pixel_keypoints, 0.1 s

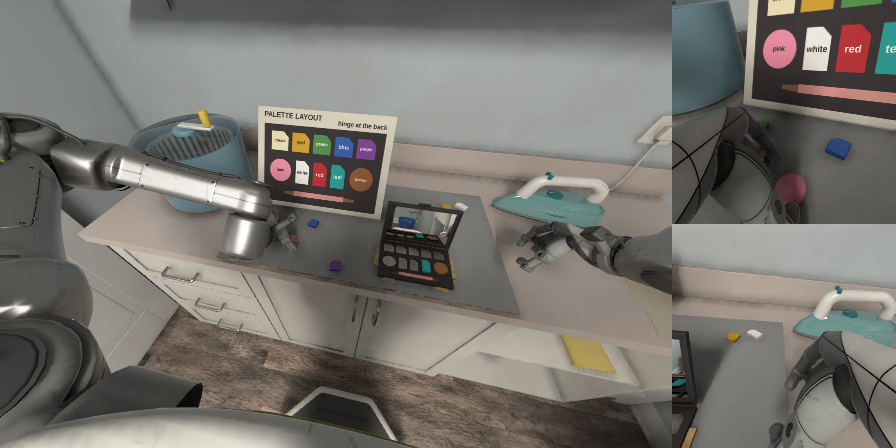R 427 66 523, -39 44 81, 52 -62 59, 24, tips 15 22 122, 17 79 124, 7 47 80, -11 44 71. L -130 38 645, 38 46 80, 49 63 -60, 28, tips 15 -20 122, 16 -82 124, 7 -47 80, -11 -43 71. Base. Head 11 47. Camera 527, 0 -68 -73

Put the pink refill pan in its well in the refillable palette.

R746509500680553496681530504t500499500i500501500m500500499r500500500 L431490515460530509453510517t499500500i500500500m500500500r500500500 B500500500
